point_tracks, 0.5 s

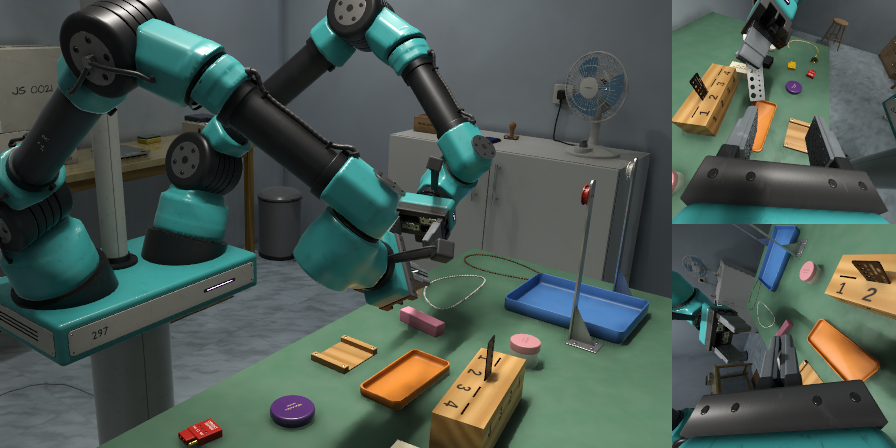R 113 82 962, 61 26 75, 18 87 -45, 1. L 120 29 1100, -46 58 -67, -87 -16 46, 60. Camera 560, 2 -95 -31
0: (365.4, 261.6, 0.873)
1: (411.3, 273.1, 0.967)
2: (414.6, 286.3, 0.958)
10: (433.4, 200.6, 1.181)
11: (385.4, 236.4, 1.119)
12: (429.8, 244.9, 1.082)

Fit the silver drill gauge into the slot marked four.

0: (396.4, 268.2, 0.830)
1: (426.3, 290.8, 0.932)
2: (433.6, 301.6, 0.920)
10: (433.4, 200.7, 1.181)
11: (385.3, 236.4, 1.119)
12: (429.7, 244.9, 1.082)
